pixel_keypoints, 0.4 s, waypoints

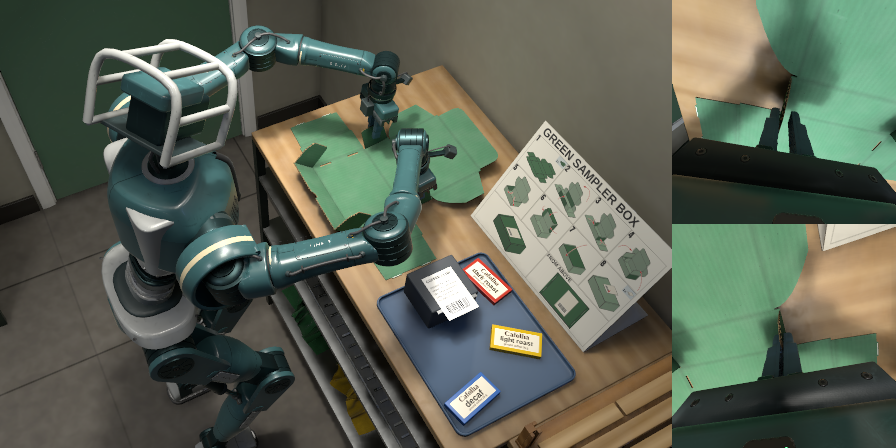R 199 -74 1825, 16 49 85, 45 73 -51, 2. L 97 -238 1940, -9 61 79, 45 73 -51, 14. Base. Camera 1490, 3 -59 -81

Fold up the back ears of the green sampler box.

R556427495573452493576458495 L540308498533367495527354495 B500500500
